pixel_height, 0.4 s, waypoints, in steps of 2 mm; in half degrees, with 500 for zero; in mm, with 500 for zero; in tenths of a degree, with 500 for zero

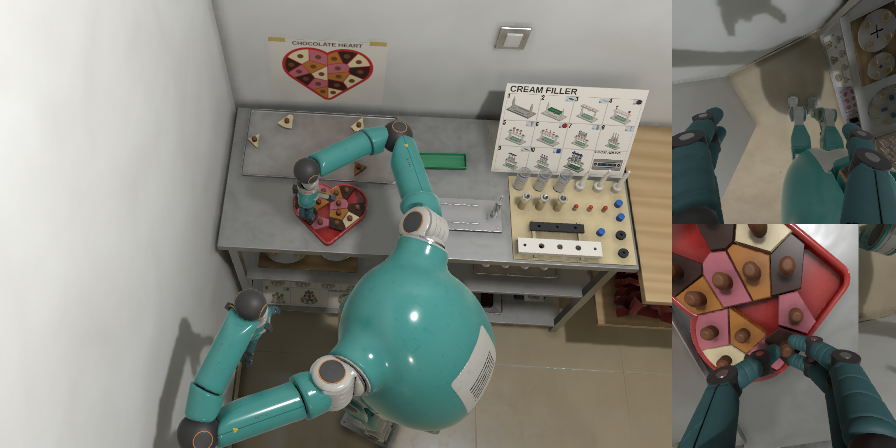R -76 1807 928, 1 100 -1, -23 -1 -97, 6, tips 0 -12 145, 12 12 146, -12 11 146. L -187 1638 487, 0 100 0, 50 0 86, 126, tips 0 75 145, 12 -74 147, -12 -74 147. Base. Camera 2661, 0 90 44, 100 0 0

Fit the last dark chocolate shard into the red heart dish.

R309212420500500500494t500509496i500492497m500493497 L260334512 B500500500
